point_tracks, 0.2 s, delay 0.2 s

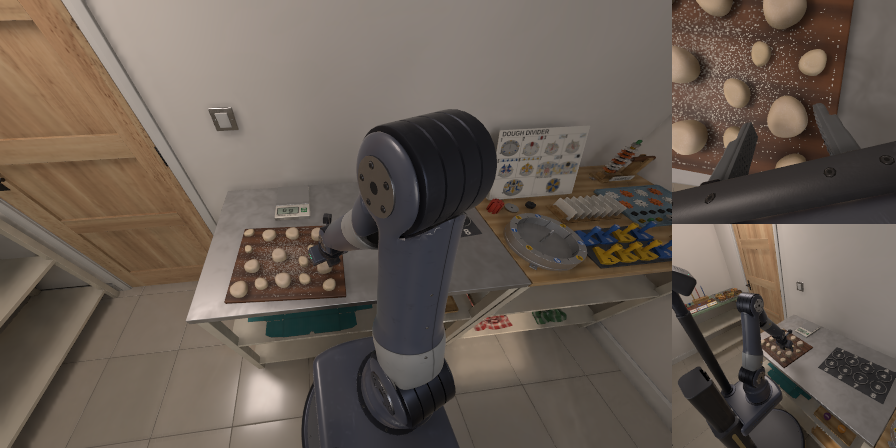R -37 110 734, -17 35 92, 90 -33 29, 62. Base. Head -10 48. Camera 707, 0 -67 -74
0: (329.1, 247.3, 0.623)
1: (312.2, 261.3, 0.722)
2: (335.1, 251.9, 0.746)
base: (0.000, 0.000, 0.000)
head: (-0.176, 0.839)

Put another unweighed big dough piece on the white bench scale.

0: (328.6, 250.9, 0.639)
1: (312.6, 264.0, 0.738)
2: (334.2, 255.0, 0.761)
